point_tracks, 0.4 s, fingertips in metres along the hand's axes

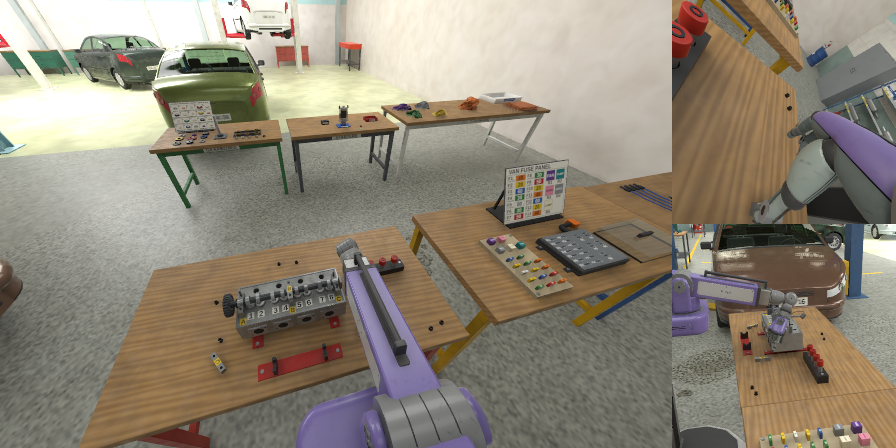R 138 279 890, -7 88 47, 97 18 -18, 65, tips 15 -10 122, 16 103 119, 7 36 87, -8 31 79, -18 32 70. Base. Camera 905, 0 -75 -66
0: (374.4, 269.8, 0.833)
1: (359.1, 290.8, 0.898)
2: (380.4, 295.9, 0.882)
3 thumb: (0.015, -0.010, 0.122)
4 index: (0.016, 0.103, 0.119)
5 middle: (0.007, 0.036, 0.087)
6 ring: (-0.008, 0.031, 0.079)
7 little: (-0.018, 0.032, 0.070)
base: (0.000, 0.000, 0.000)

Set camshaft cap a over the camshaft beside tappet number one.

0: (379.1, 288.3, 0.807)
1: (360.8, 303.3, 0.885)
2: (378.2, 318.2, 0.841)
4 index: (0.016, 0.103, 0.118)
5 middle: (0.007, 0.036, 0.086)
6 ring: (-0.008, 0.031, 0.078)
7 little: (-0.018, 0.032, 0.071)
